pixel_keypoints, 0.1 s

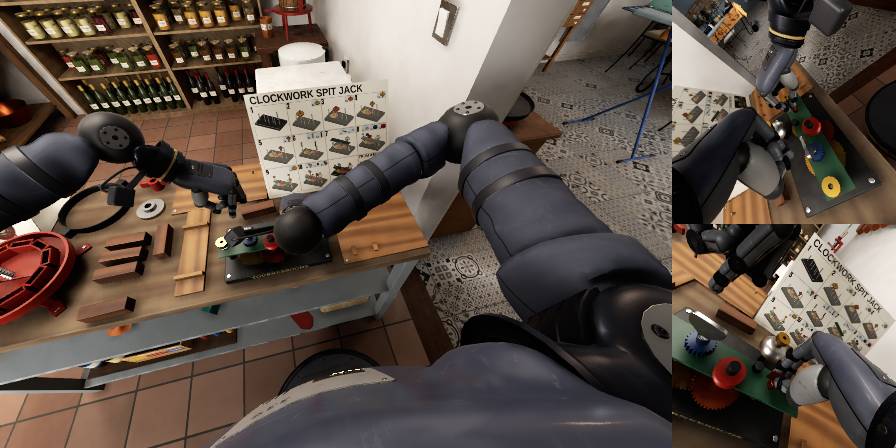R -97 4 566, -4 43 90, -19 -89 42, 0, tips 15 42 123, 24 51 125, 7 52 124, -10 42 56, -22 42 51. L -230 -24 515, 0 57 82, -97 18 -13, 0, tips 22 -44 81, 17 -47 124, 6 -44 74, -10 -40 67, -22 -39 60. Base. Camera 1402, 0 -58 -82

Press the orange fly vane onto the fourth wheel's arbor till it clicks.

R452462501t506538477i494479489m497481488r500500500l500500500 L372421500t500500500i500499500m500500500r500500500l501500500 B500500500
